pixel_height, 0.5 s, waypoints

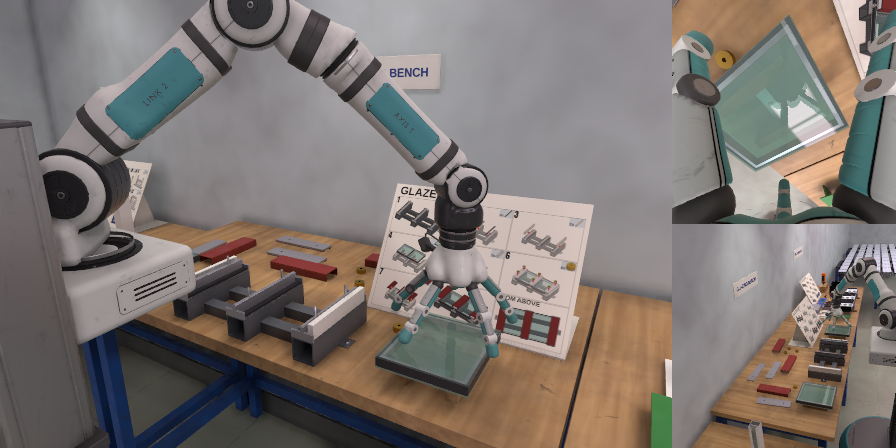R 196 420 747, 0 100 0, 84 0 -54, 158, tips 0 -109 136, 118 -39 124, 62 86 138, -62 86 138, -119 -38 123. Base. Camera 512, -1 30 96, 100 2 0

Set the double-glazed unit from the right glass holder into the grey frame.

R448338065500500500499t500500500i502500498m500500500r500500500l500500500 B500500500
